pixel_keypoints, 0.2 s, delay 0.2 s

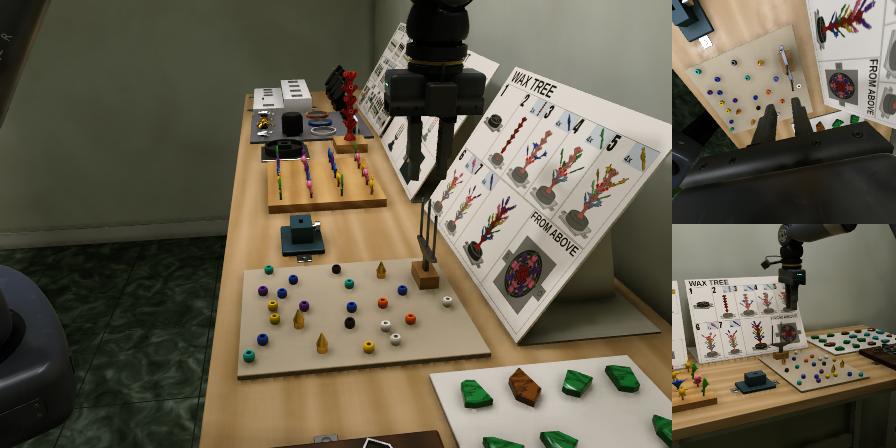R 116 -69 677, 0 91 42, 100 -3 8, 24. Base. Camera 420, -1 -90 -43

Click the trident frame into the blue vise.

R602305568580440561611437565 B500500500
